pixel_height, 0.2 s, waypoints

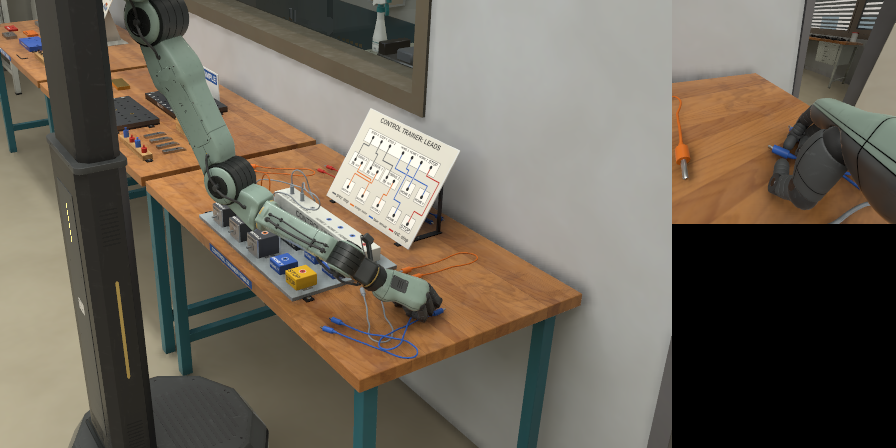R 209 1079 1729, 27 86 44, 92 -9 -38, 8, tips 24 37 128, 23 76 131, 8 52 90, -13 49 80. Base. Camera 1078, 0 44 90, 100 -1 0

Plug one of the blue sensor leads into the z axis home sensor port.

R417309000500500501501t498499501i499500500m500500500r500500500 B500500500
